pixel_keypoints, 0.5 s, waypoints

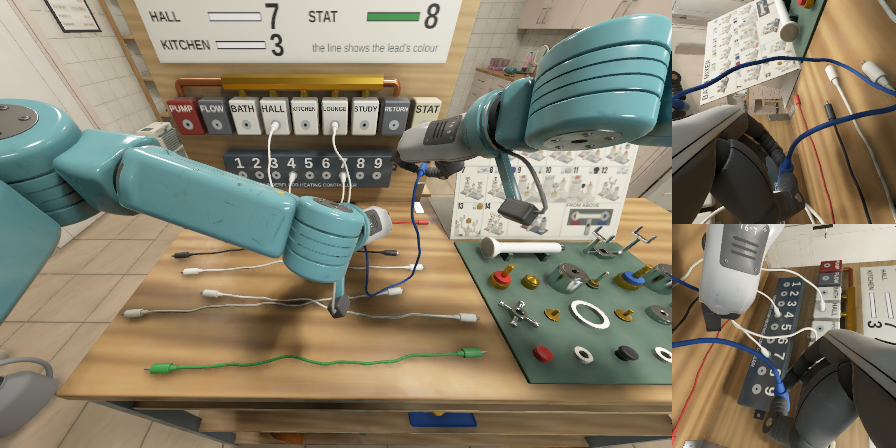R 146 -91 385, 29 14 95, -89 -34 31, 3, tips 18 34 107, 18 58 108, 7 45 62. L 35 16 438, -26 13 96, -89 34 -29, 3, tips 18 -34 107, 18 -58 108, 7 -45 62. Base. Head 0 41. Camera 414, 0 -75 -66

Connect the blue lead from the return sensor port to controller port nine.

R592329640574387621565386605t502522486i505480485m500500501 L562455659542475636550473622t503478486i505520485m500500500 B499500500
